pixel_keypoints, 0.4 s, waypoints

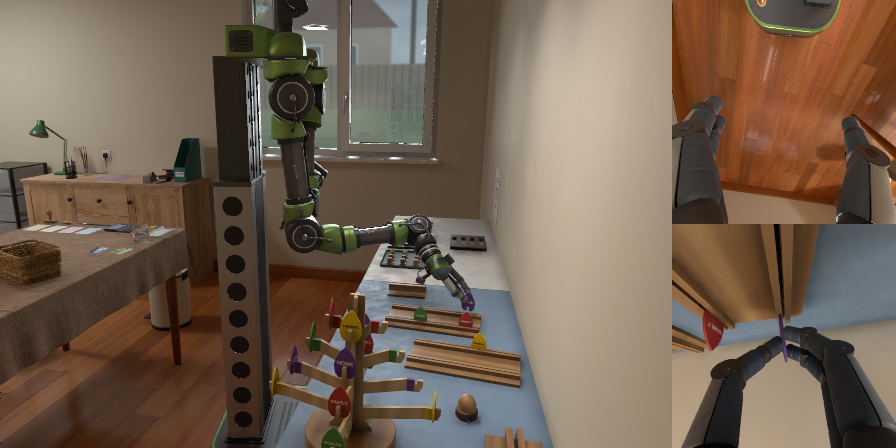R 370 210 1452, 65 76 3, 28 -28 92, 0, tips 0 -7 143, 12 6 146, -12 6 146. L -152 10 2113, 0 97 24, -100 -1 5, 126, tips 0 75 145, 12 -74 147, -12 -74 147. Base. Camera 1404, 0 -97 -24

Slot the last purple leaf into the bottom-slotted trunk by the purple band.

R596543443623597436625591442t500528481i500477486m500474485 L462460500446502500480502500 B500500500
